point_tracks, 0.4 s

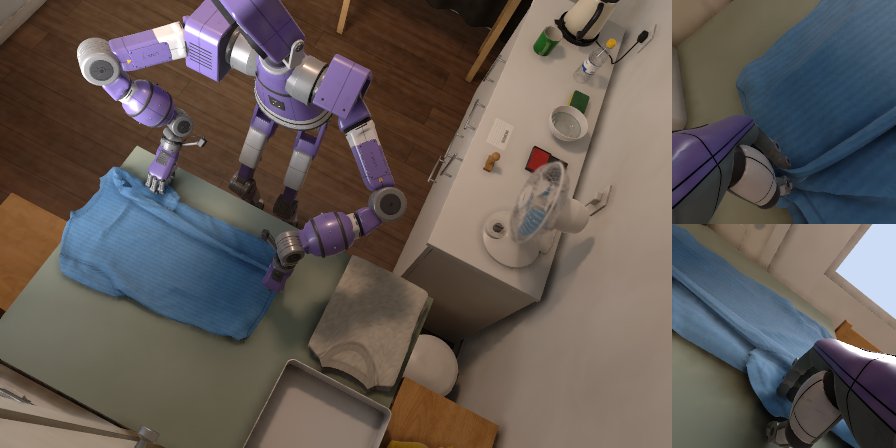R -540 -123 1730, -22 50 84, -40 74 -54, 31, tips 15 24 124, 21 70 125, 4 71 125, -12 70 121. L -181 155 1658, 2 3 100, 46 -89 2, 0, tips 15 -48 121, 22 -58 126, 4 -55 125, -12 -49 121. Base. Camera 2426, 16 -39 -91
0: (163.6, 162.0, 1.629)
1: (169.7, 178.7, 1.744)
2: (160.4, 190.0, 1.716)
3: (0.015, 0.024, 0.124)
4: (0.021, 0.070, 0.125)
5: (0.004, 0.071, 0.125)
6: (-0.012, 0.070, 0.121)
10: (270.0, 276.4, 1.538)
11: (277.0, 270.9, 1.658)
12: (274.0, 276.7, 1.658)
13: (0.015, -0.048, 0.121)
14: (0.022, -0.058, 0.126)
15: (0.004, -0.055, 0.125)
16: (-0.012, -0.049, 0.121)
base: (0.000, 0.000, 0.000)

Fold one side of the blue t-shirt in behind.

0: (162.7, 162.9, 1.628)
1: (168.3, 180.3, 1.740)
2: (161.1, 189.2, 1.719)
3: (0.015, 0.030, 0.124)
4: (0.021, 0.063, 0.125)
5: (0.004, 0.065, 0.125)
6: (-0.012, 0.063, 0.121)
13: (0.019, -0.072, 0.108)
14: (0.019, -0.035, 0.116)
15: (0.005, -0.046, 0.120)
